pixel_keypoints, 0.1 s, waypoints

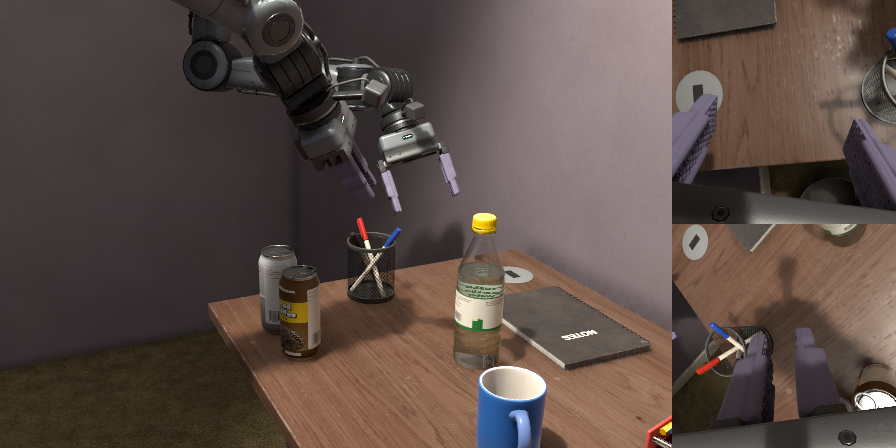R 37 -51 1041, 47 72 52, -12 63 -77, 20. L 155 -46 1312, 30 94 -15, -96 29 -4, 94. Base. Camera 1269, 0 -94 -33

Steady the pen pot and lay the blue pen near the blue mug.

R486359544528439544528463545 L558390516537494513602477501 B500499500
